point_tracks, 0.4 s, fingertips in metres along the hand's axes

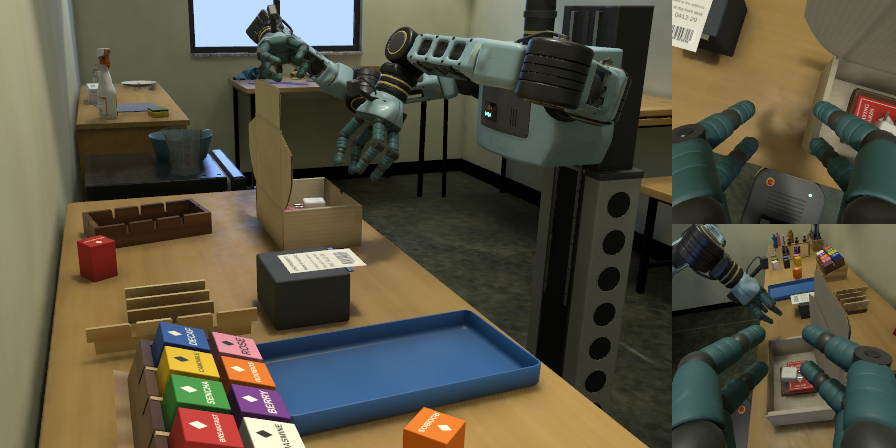R -99 -322 1433, 29 57 -77, -96 20 -21, 29, tips 19 -23 131, 19 23 131, -19 23 131, -19 -23 131. L 38 -101 1221, -42 91 -1, -56 -25 79, 48, tips 19 32 131, 19 -32 131, -19 -32 131, -19 32 131. Base. Camera 1234, 1 -95 -30
0: (273.9, 44.5, 1.526)
1: (298.6, 64.3, 1.439)
2: (275.3, 68.0, 1.428)
3 thumb: (0.019, -0.023, 0.131)
4 index: (0.019, 0.023, 0.131)
5 middle: (-0.019, 0.023, 0.131)
6 ring: (-0.019, -0.023, 0.131)
10: (385.3, 102.9, 1.222)
11: (345.7, 161.6, 1.247)
12: (368.5, 168.7, 1.194)
13 thumb: (0.019, 0.032, 0.131)
14 index: (0.019, -0.032, 0.131)
15 middle: (-0.019, -0.032, 0.131)
16 ring: (-0.019, 0.032, 0.131)
base: (0.000, 0.000, 0.000)

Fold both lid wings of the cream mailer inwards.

0: (274.5, 44.2, 1.523)
1: (299.3, 64.1, 1.436)
2: (275.8, 67.7, 1.425)
3 thumb: (0.019, -0.023, 0.130)
10: (386.2, 103.2, 1.219)
11: (346.4, 162.0, 1.245)
12: (369.3, 169.2, 1.192)
16 ring: (-0.019, 0.032, 0.132)
base: (0.003, -0.024, 0.042)
